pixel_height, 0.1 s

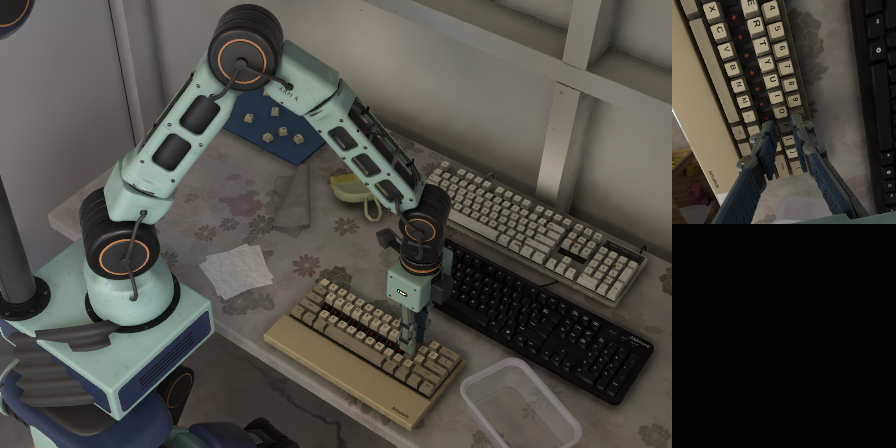R 131 1284 1015, 0 100 0, 60 0 80, 20. Base. Camera 1332, 0 71 70, 100 0 0

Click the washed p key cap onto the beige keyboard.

R413334050500500500508 B500500500
